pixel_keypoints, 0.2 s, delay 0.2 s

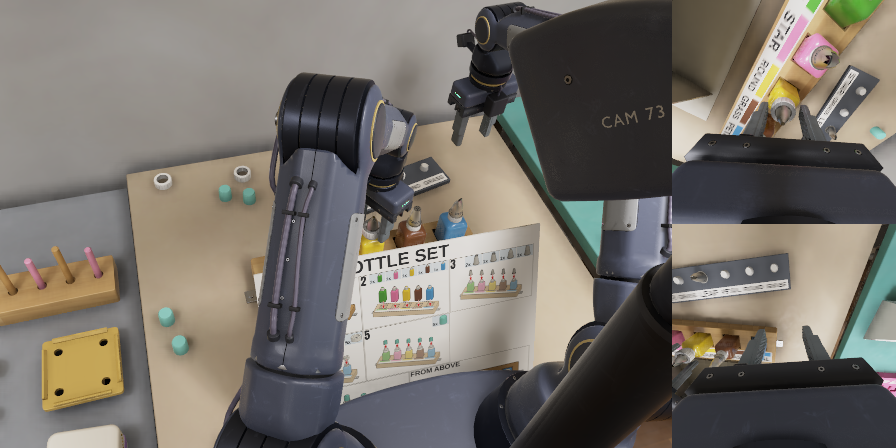R 249 -167 1139, -6 63 77, 89 -32 32, 52. L 63 3 1074, -6 63 77, -71 -57 41, 44. Base. Camera 951, 5 -63 -78

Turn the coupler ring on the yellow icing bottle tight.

R649285500 L542430500529495493540508507 B500500500
